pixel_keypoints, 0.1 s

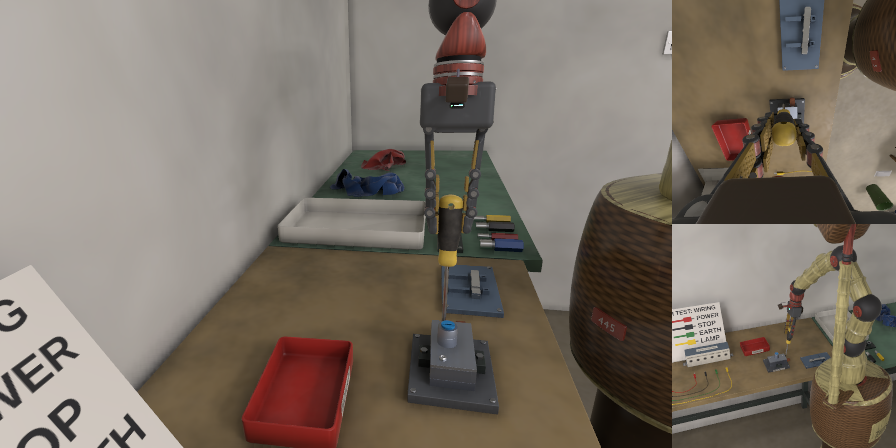R 160 -10 590, 0 98 22, 97 4 -22, 31. Camera 412, -4 -93 -36

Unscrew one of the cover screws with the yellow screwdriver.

R618343474605475481620476491
